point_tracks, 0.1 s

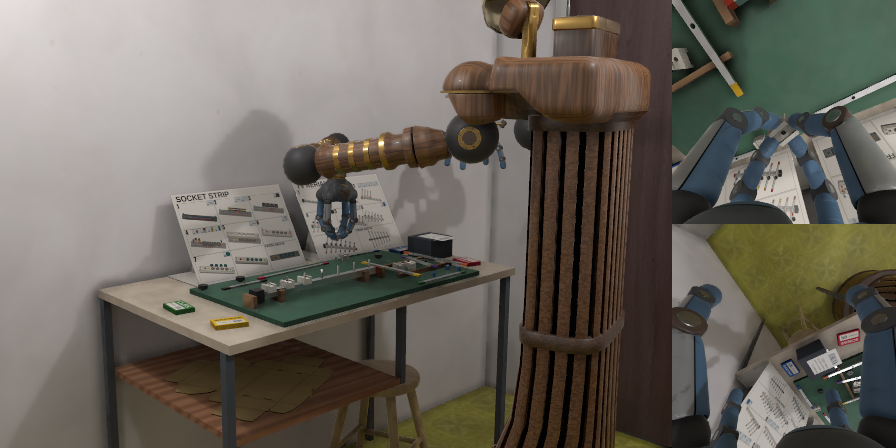R 516 -226 2759, 0 99 17, -54 14 -83, 195, tips 0 -110 179, 109 0 179, 0 109 179, -109 0 179. L 2 30 2396, -1 98 18, -48 15 -87, 26, tips 0 22 178, 21 0 177, 0 -24 178, -21 0 177. Base. Camera 573, 0 -98 -17
0: (474.7, 129.6, 2.738)
1: (484.6, 160.0, 2.848)
2: (462.1, 164.4, 2.670)
3: (0.000, -0.110, 0.179)
4: (0.109, 0.000, 0.179)
5: (0.000, 0.109, 0.179)
6: (-0.109, 0.000, 0.179)
10: (335.7, 195.5, 2.375)
11: (332.1, 233.4, 2.376)
12: (338.9, 231.1, 2.416)
13: (0.000, 0.022, 0.178)
14: (0.021, 0.000, 0.177)
15: (0.000, -0.024, 0.178)
16: (-0.021, 0.000, 0.177)
base: (0.000, 0.000, 0.000)

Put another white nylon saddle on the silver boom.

10: (333.8, 195.3, 2.340)
11: (332.2, 233.6, 2.346)
12: (335.6, 231.8, 2.375)
13: (0.000, 0.011, 0.172)
14: (0.008, -0.001, 0.171)
15: (0.001, -0.008, 0.170)
16: (-0.009, 0.000, 0.171)
